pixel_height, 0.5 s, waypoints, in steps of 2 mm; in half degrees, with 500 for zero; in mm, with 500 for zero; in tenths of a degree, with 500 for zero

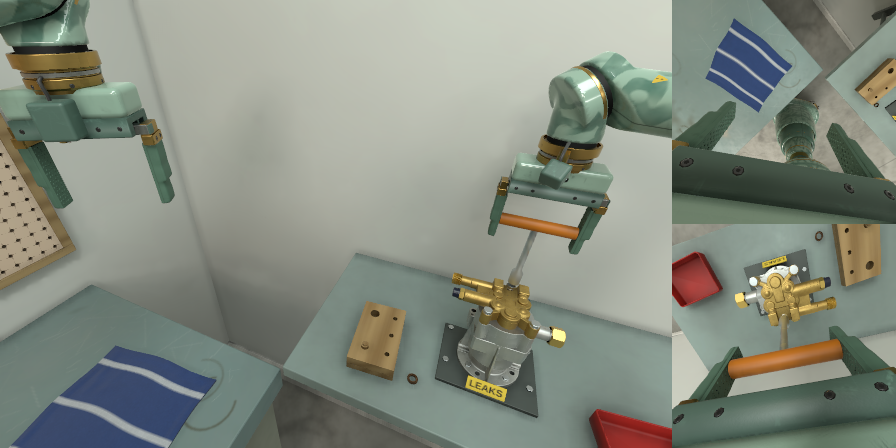R 310 281 408, 0 100 0, -90 0 44, 104. L -269 174 340, 0 100 0, 99 0 11, 110. Base. Camera 1413, 0 54 84, 100 0 0

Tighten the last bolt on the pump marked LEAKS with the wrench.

R532234566500479500490 L113193620
